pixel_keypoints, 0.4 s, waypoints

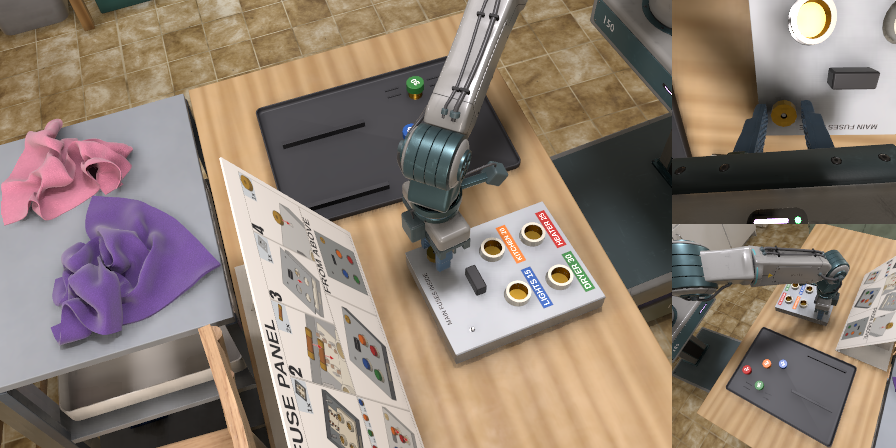R 147 41 1095, 11 55 83, 41 73 -55, 34. Camera 999, -11 -55 -83

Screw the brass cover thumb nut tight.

R598471500595532492602548509
